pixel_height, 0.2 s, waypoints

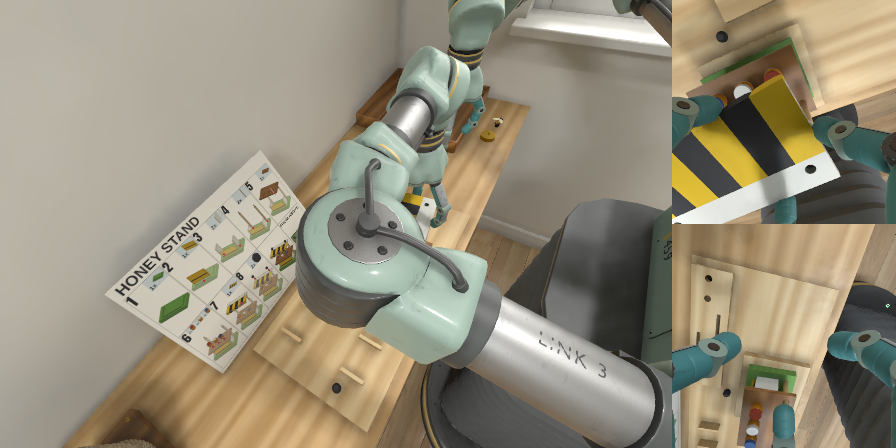R 200 445 562, 0 100 0, 65 0 -76, 69, tips 0 -42 147, 37 22 146, -37 21 147. L 102 465 383, 0 100 0, 41 0 91, 80, tips 0 31 145, 51 -27 147, -49 -26 147. Base. Camera 728, -8 80 59, 100 10 0

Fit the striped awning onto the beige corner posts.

R445131282500500500501t500500500i500500500m499500500 L415207240500511499485t500495499i481505499m519505498 B500500500
